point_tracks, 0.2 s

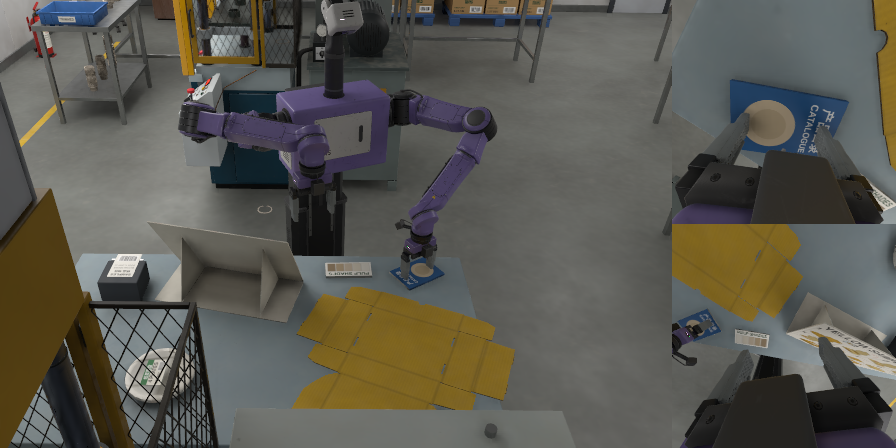R -63 -33 1615, -1 83 56, -92 22 -34, 94. L 265 147 1930, -1 83 56, -84 30 -46, 94. Base. Camera 2047, 1 -83 -56
0: (311.5, 172.2, 1.548)
1: (331.2, 206.4, 1.634)
2: (292.3, 215.2, 1.596)
10: (419.7, 238.2, 1.862)
11: (402.6, 274.2, 1.904)
12: (429.8, 262.5, 1.956)
base: (0.000, 0.000, 0.000)

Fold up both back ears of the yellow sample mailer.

0: (311.8, 172.2, 1.547)
1: (331.5, 206.5, 1.634)
2: (292.6, 215.3, 1.595)
10: (417.2, 236.8, 1.876)
11: (398.4, 270.5, 1.926)
12: (429.0, 262.5, 1.962)
